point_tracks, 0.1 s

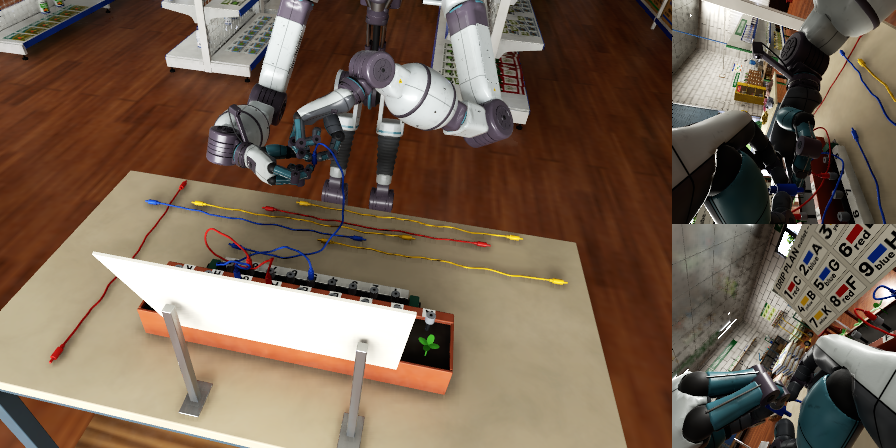R -51 -138 1100, 100 -2 6, 6 66 -75, 12, tips 24 35 133, 26 82 136, 8 54 93. L -55 -142 1079, -9 100 -4, 98 9 16, 1, tips 23 -39 133, 28 -65 135, 8 -55 79. Base. Camera 861, 4 -75 -66
0: (260.7, 163.6, 1.093)
1: (312.9, 159.2, 1.112)
2: (313.2, 167.2, 1.088)
3: (0.024, 0.035, 0.133)
4: (0.026, 0.082, 0.136)
5: (0.008, 0.054, 0.093)
10: (315.5, 108.0, 1.084)
11: (315.4, 160.7, 1.080)
12: (306.4, 159.6, 1.077)
13: (0.023, -0.039, 0.133)
14: (0.028, -0.065, 0.135)
15: (0.008, -0.055, 0.079)
base: (0.000, 0.000, 0.000)

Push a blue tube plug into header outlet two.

0: (254.8, 164.5, 1.094)
1: (307.0, 160.0, 1.113)
2: (307.2, 168.1, 1.089)
3: (0.024, 0.034, 0.133)
4: (0.026, 0.082, 0.135)
10: (319.7, 113.9, 1.071)
11: (321.5, 167.3, 1.068)
12: (312.7, 166.6, 1.065)
13: (0.026, -0.055, 0.126)
14: (0.031, -0.051, 0.127)
